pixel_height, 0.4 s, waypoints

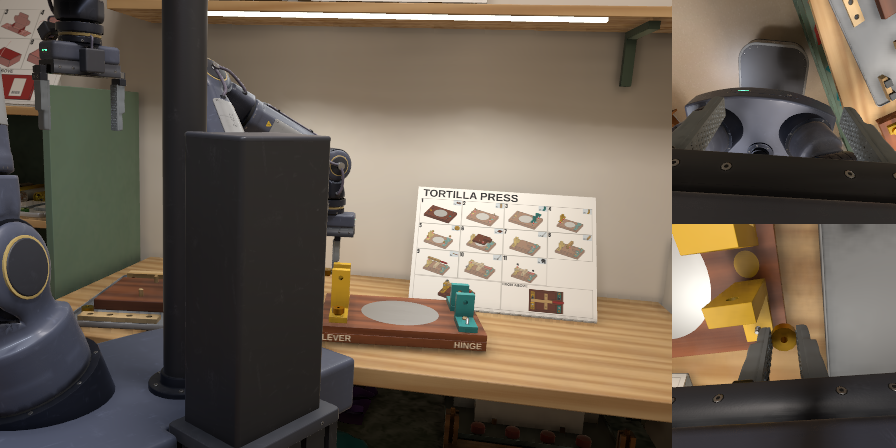R -5 328 1311, 0 100 0, -100 0 10, 22. L -403 32 1007, 0 100 0, 64 0 77, 110. Base. Camera 436, 1 17 98, 100 -4 0

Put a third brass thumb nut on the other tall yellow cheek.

R336268104501536500478 L081122403500500500500
